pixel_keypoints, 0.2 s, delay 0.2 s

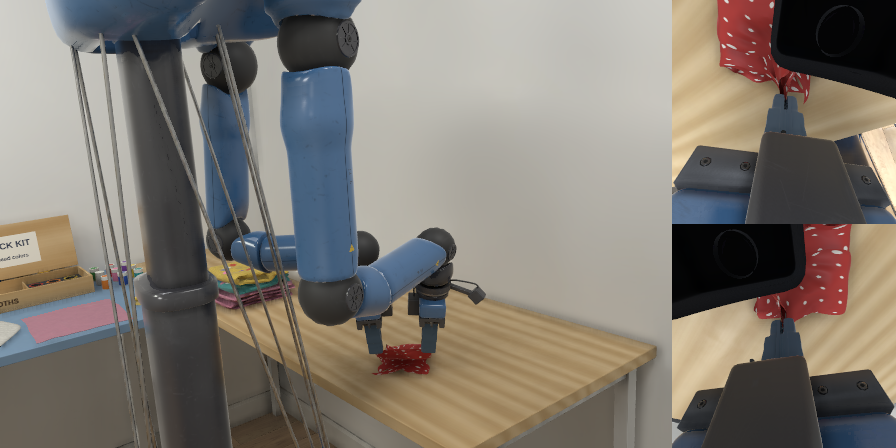R 189 248 1275, 0 91 41, 9 -41 91, 2. L 82 253 1289, 16 91 39, -9 41 -91, 2. Base. Camera 1368, -7 -98 -20

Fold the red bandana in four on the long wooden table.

R594625496591706495591693499 L530627497538708494538695499 B500500500
